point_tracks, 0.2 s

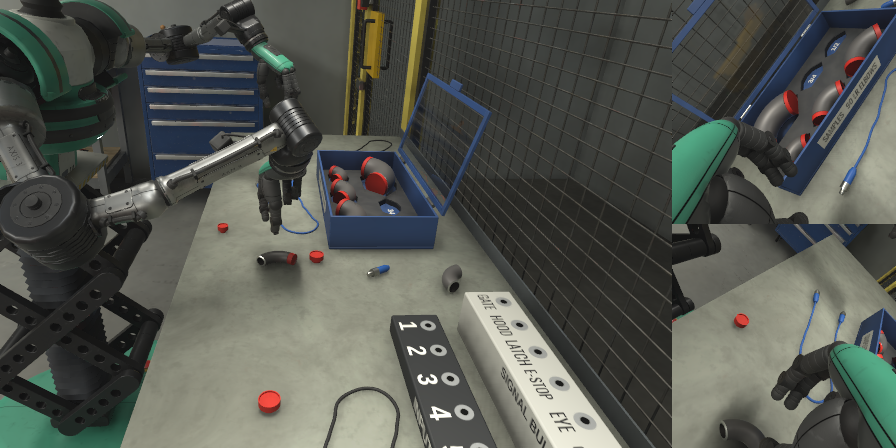R -111 -7 839, -6 89 45, -29 -45 85, 33, tips 15 23 124, 24 71 125, 7 70 125, -10 40 66, -21 39 60. L -144 -291 1153, -5 89 45, -94 -19 27, 31, tips 15 -24 124, 24 -70 125, 6 -70 125, -10 -40 66, -21 -39 59. Base. Camera 462, 5 -89 -45
0: (271.4, 153.8, 0.785)
1: (274.4, 226.0, 0.817)
2: (269.2, 212.8, 0.861)
3: (0.015, 0.023, 0.124)
4: (0.024, 0.071, 0.125)
5: (0.007, 0.070, 0.125)
6: (-0.010, 0.040, 0.066)
7: (-0.021, 0.039, 0.060)
10: (275.0, 49.8, 1.098)
11: (265.9, 101.0, 1.159)
12: (285.1, 103.5, 1.146)
13: (0.015, -0.024, 0.124)
14: (0.024, -0.070, 0.125)
15: (0.006, -0.070, 0.125)
16: (-0.010, -0.040, 0.066)
17: (-0.021, -0.039, 0.059)
base: (0.000, 0.000, 0.000)

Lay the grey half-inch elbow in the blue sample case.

0: (271.9, 172.0, 0.797)
1: (275.0, 242.3, 0.829)
2: (269.8, 228.6, 0.873)
4: (0.024, 0.070, 0.125)
5: (0.006, 0.071, 0.125)
10: (275.0, 49.8, 1.098)
11: (265.9, 101.0, 1.159)
12: (285.2, 103.5, 1.145)
13: (0.015, -0.024, 0.125)
15: (0.006, -0.069, 0.125)
